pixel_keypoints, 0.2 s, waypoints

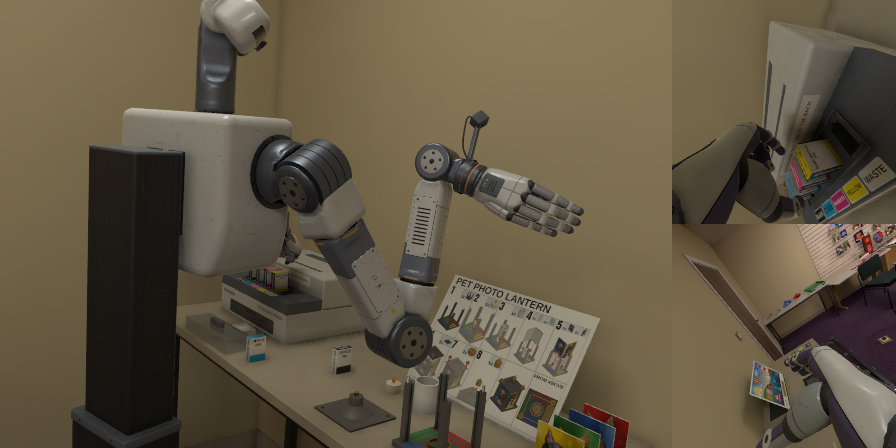R 379 -26 1072, 90 41 16, 11 16 -98, 96, tips 15 -12 123, 21 106 124, 4 106 125, -13 107 122, -28 104 102. L -178 118 1939, -51 58 64, -77 3 -64, 40, tips 15 -9 124, 15 -84 125, 6 -44 74, -10 -39 65, -22 -39 59. Base. Camera 632, 7 -99 -15

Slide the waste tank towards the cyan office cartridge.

R660431500 L449510494429552492440552486t500488500i500513500m500500500r500499501l501500500
